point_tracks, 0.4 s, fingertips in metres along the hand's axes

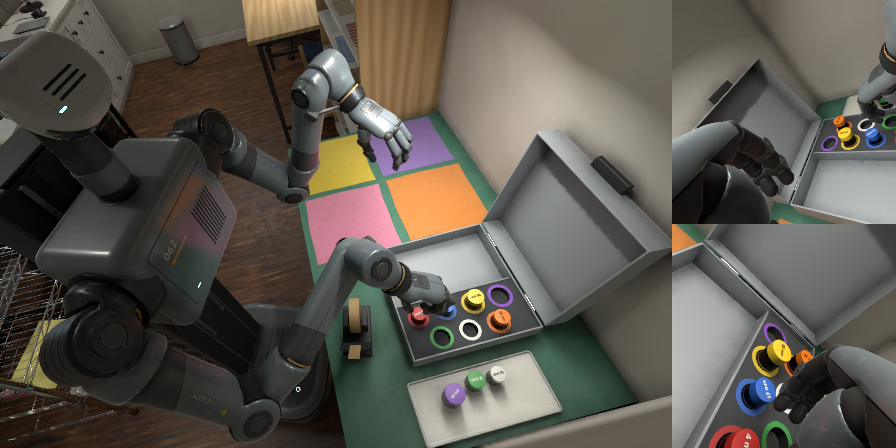R 192 181 739, 14 71 69, 99 -14 -7, 41, tips 16 18 123, 26 75 124, 6 76 125, -13 40 67. L 110 -147 761, 28 64 72, -80 -26 54, 48, tips 16 -15 123, 26 -79 125, 6 -80 125, -15 -79 121. Base. Camera 1599, -13 -58 -80
0: (424.5, 272.1, 0.656)
1: (408.4, 306.8, 0.741)
2: (436.3, 303.6, 0.737)
3 thumb: (0.016, 0.018, 0.123)
4 index: (0.026, 0.075, 0.124)
5 middle: (0.006, 0.076, 0.125)
6 ring: (-0.013, 0.040, 0.067)
10: (373.3, 112.0, 0.675)
11: (370.7, 156.0, 0.779)
12: (397.0, 160.7, 0.743)
13 thumb: (0.016, -0.015, 0.123)
14 index: (0.026, -0.079, 0.125)
15 middle: (0.006, -0.080, 0.125)
16 ring: (-0.015, -0.079, 0.121)
base: (0.000, 0.000, 0.000)

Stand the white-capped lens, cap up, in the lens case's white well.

0: (452.6, 291.8, 0.622)
1: (430.7, 320.2, 0.715)
2: (461.0, 323.0, 0.702)
3 thumb: (0.016, 0.017, 0.123)
4 index: (0.027, 0.075, 0.124)
6 ring: (-0.013, 0.040, 0.066)
10: (373.5, 112.2, 0.675)
11: (370.7, 156.1, 0.779)
12: (397.2, 160.8, 0.743)
15 middle: (0.006, -0.079, 0.125)
